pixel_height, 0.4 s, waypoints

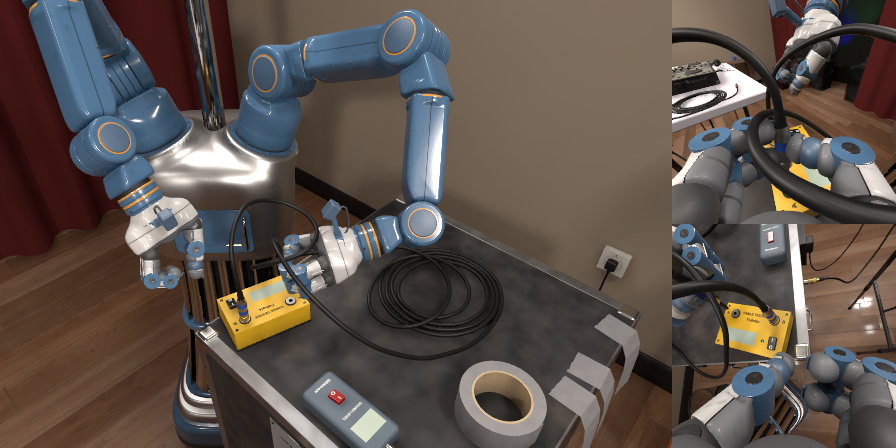R -219 533 565, 51 81 -30, -74 23 -63, 6, tips 0 -1 115, 15 28 95, -15 28 95. L -75 535 572, -95 19 -23, -23 4 97, 6, tips 0 13 104, 15 -16 108, -15 -15 108. Camera 656, 0 62 79, 100 0 0

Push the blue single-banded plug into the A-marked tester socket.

R192267123500500500500t500500500i500500500m500499500 L285267117500500500495t500487489i499513490m500513490
